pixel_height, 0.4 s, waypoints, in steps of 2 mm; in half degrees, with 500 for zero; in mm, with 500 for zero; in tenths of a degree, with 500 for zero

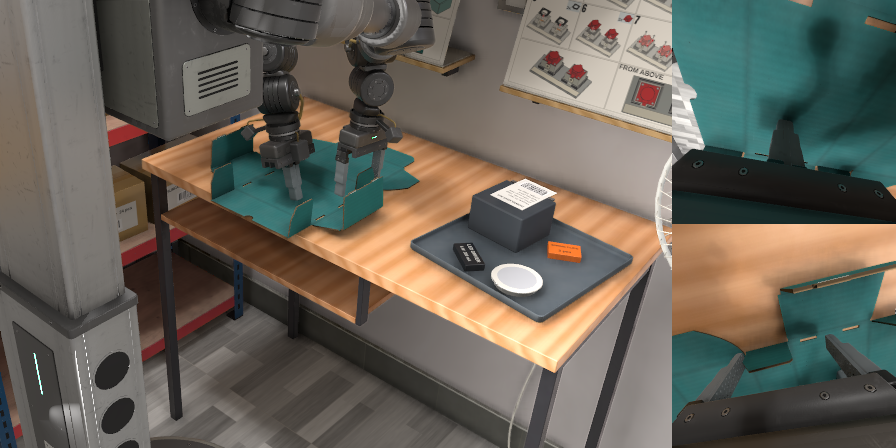R 81 744 1428, -6 99 -8, -62 -10 -78, 110. L -46 768 1412, 20 97 -16, 63 0 78, 0. Base. Camera 1584, 2 51 86, 100 -5 0

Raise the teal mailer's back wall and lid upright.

R353179427500500500500 L295200400500500500500
